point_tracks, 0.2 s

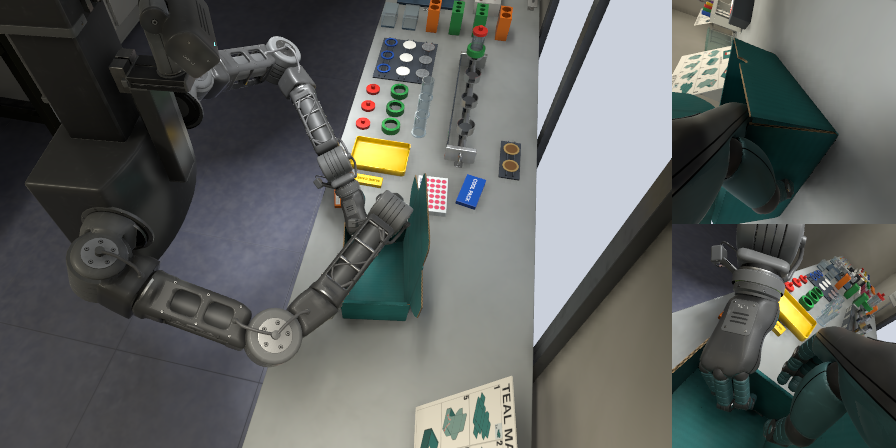R 125 5 1300, 12 58 81, 4 -81 58, 42, tips 15 19 124, 21 75 126, 4 76 125, -13 76 122. L 97 31 1393, 60 48 64, 4 -82 57, 3, tips 12 -37 122, 18 -55 123, 5 -56 122, -12 -56 120. Base. Camera 1178, -2 -58 -81
0: (383.0, 195.1, 1.204)
1: (385.2, 235.2, 1.282)
2: (384.9, 215.0, 1.318)
3: (0.015, 0.019, 0.124)
4: (0.021, 0.075, 0.126)
5: (0.004, 0.076, 0.125)
6: (-0.013, 0.076, 0.122)
10: (344.9, 212.5, 1.316)
11: (371.2, 230.9, 1.400)
12: (371.2, 238.1, 1.386)
13: (0.012, -0.037, 0.122)
14: (0.018, -0.055, 0.123)
15: (0.005, -0.056, 0.122)
16: (-0.012, -0.056, 0.120)
base: (0.000, 0.000, 0.000)

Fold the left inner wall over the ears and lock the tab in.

0: (382.3, 195.5, 1.205)
1: (384.8, 235.6, 1.283)
2: (384.5, 215.2, 1.320)
3: (0.015, 0.018, 0.125)
6: (-0.013, 0.077, 0.122)
10: (345.0, 216.6, 1.333)
11: (371.0, 234.8, 1.416)
12: (370.9, 241.0, 1.405)
13: (0.019, -0.066, 0.108)
14: (0.019, -0.040, 0.117)
15: (0.005, -0.053, 0.121)
16: (-0.012, -0.053, 0.119)
